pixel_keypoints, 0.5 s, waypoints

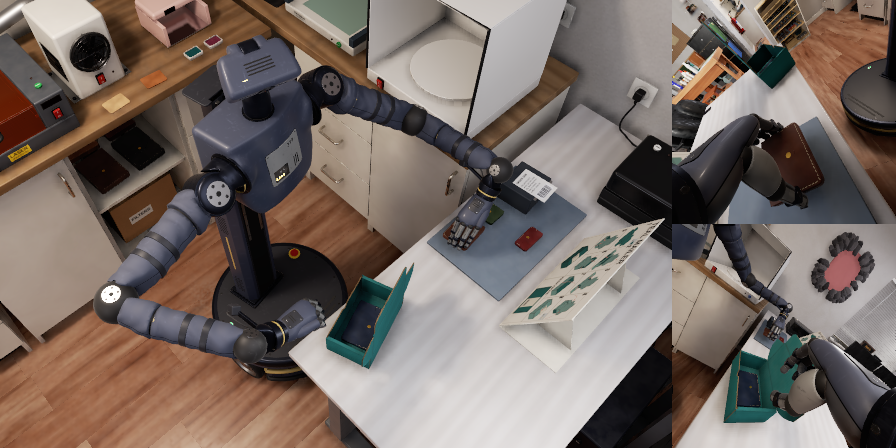R -58 227 1502, 33 28 90, 68 -73 -2, 17, tips 15 24 125, 15 69 125, 6 43 75, -10 40 66, -22 39 59. L 380 17 1864, 1 57 82, 66 -63 42, 96, tips 16 11 123, 21 -106 124, 4 -106 125, -13 -106 122, -27 -98 106. Base. Camera 2418, -1 -57 -82

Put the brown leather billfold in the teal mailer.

R456628500t500500499i500500500m500500500r500500500l501500500 L606469470609487473591525472t499488502i500510503m501503500r500503501l499497498 B500500500
